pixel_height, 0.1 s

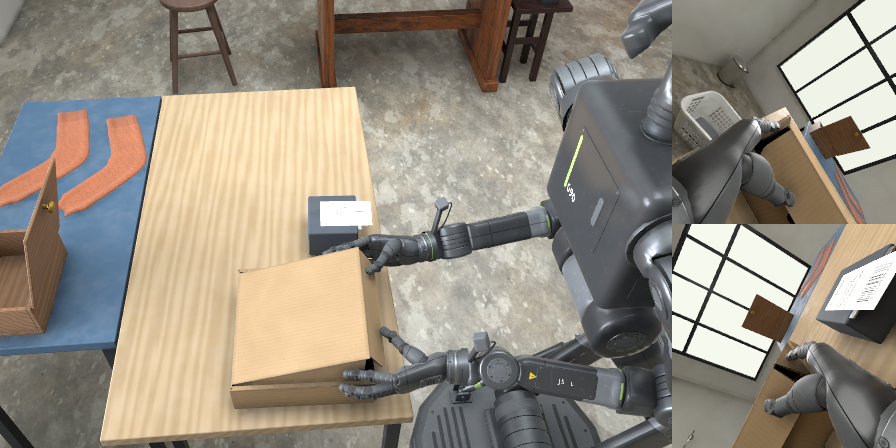R 49 976 806, -59 -14 -80, -81 16 57, 86, tips 22 22 127, 20 109 123, 5 138 115, -16 136 106, -36 119 90. L 66 982 626, -75 2 66, 65 -17 74, 96, tips 2 -9 125, 24 -121 117, 4 -139 114, -16 -136 106, -35 -121 89. Base. Camera 1088, 0 73 69, 100 0 0

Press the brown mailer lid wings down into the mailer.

R360265111500500500496t496502500i500498501m500500500r500500500l500500500 L371345106500500500500t501501500i500498499m500500500r500500500l500499499 B500500500
